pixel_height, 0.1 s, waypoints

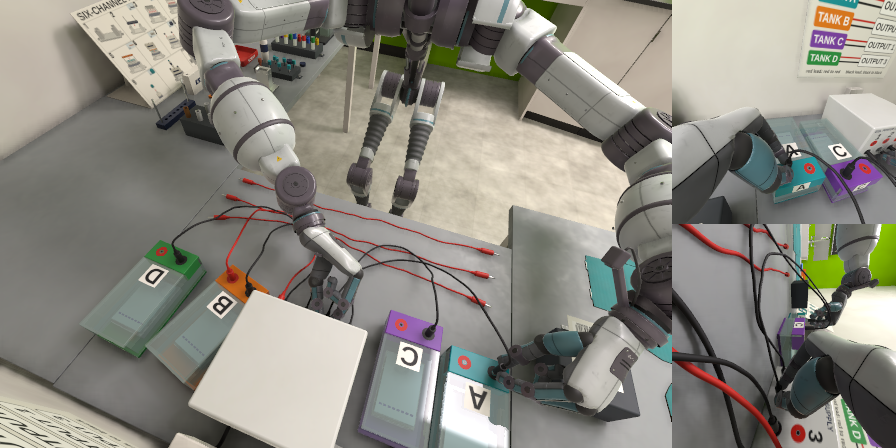R 10 591 240, -20 57 -79, 95 -9 -31, 0, tips 22 44 153, 25 69 155, 9 55 78. L 303 530 129, -55 81 19, 34 0 94, 0, tips 22 -46 153, 24 -72 154, 9 -55 79. Base. Camera 632, 3 78 62, 100 -4 0

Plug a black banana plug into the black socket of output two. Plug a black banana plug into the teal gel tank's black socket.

R326317040501501500500t501516495i502484494m500500500 L506370095501500499501t502486496i502513495m500500500 B500500500
